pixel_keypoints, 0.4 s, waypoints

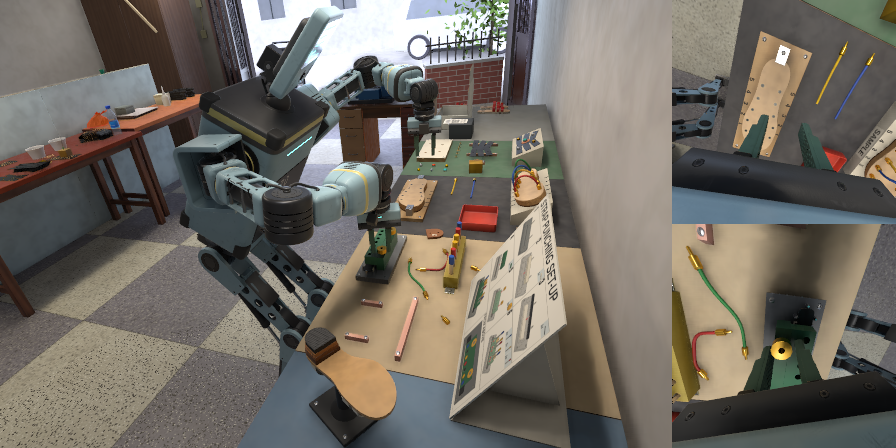R 122 64 1101, 12 87 48, -99 10 7, 30. L 315 -255 1425, 13 87 48, 96 1 -27, 43. Base. Camera 1443, -12 -87 -47

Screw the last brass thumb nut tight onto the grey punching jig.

R543476494554534495538536494 L587341500597391500579392500 B500500500
